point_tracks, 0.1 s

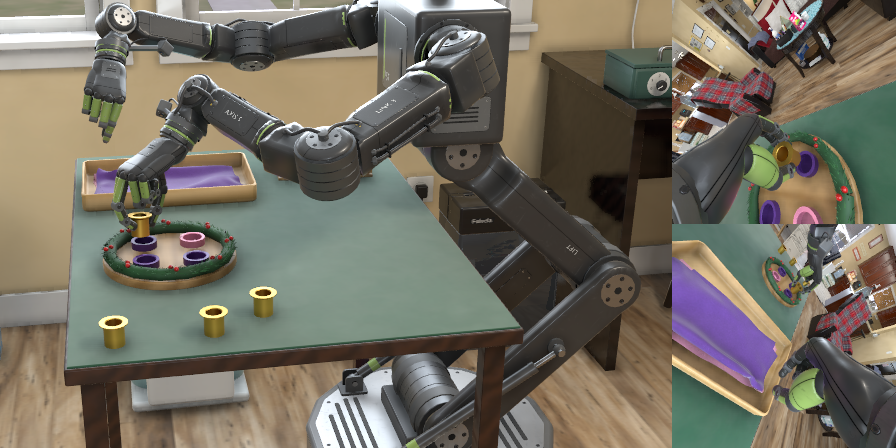R -442 -174 2070, -25 92 31, 21 36 -91, 5, tips 15 32 124, 16 61 125, 6 44 74, -10 40 66, -22 39 60. L -317 -6 1753, -3 98 21, 81 -10 58, 20, tips 15 -30 124, 23 -65 125, 6 -65 125, -10 -43 56, -22 -42 51. Base. Camera 720, 1 -93 -38
0: (117.0, 72.8, 2.033)
1: (105.4, 130.9, 2.081)
2: (105.6, 134.7, 2.058)
3: (0.015, 0.032, 0.124)
4: (0.016, 0.061, 0.125)
5: (0.006, 0.044, 0.074)
6: (-0.010, 0.040, 0.066)
7: (-0.022, 0.039, 0.060)
10: (139.6, 146.2, 1.727)
11: (151.4, 218.0, 1.764)
12: (128.9, 220.4, 1.741)
13: (0.015, -0.030, 0.124)
14: (0.023, -0.065, 0.125)
15: (0.006, -0.065, 0.125)
16: (-0.010, -0.043, 0.056)
17: (-0.022, -0.042, 0.051)
base: (0.000, 0.000, 0.000)

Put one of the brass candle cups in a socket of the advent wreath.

0: (117.0, 72.9, 2.033)
1: (105.3, 130.9, 2.081)
2: (105.6, 134.7, 2.059)
3: (0.015, 0.033, 0.124)
4: (0.015, 0.061, 0.125)
7: (-0.021, 0.039, 0.060)
10: (142.5, 146.8, 1.739)
11: (149.2, 218.9, 1.770)
12: (135.4, 220.2, 1.755)
13: (0.017, -0.052, 0.116)
14: (0.022, -0.053, 0.121)
15: (0.006, -0.055, 0.120)
16: (-0.010, -0.042, 0.056)
17: (-0.021, -0.041, 0.052)
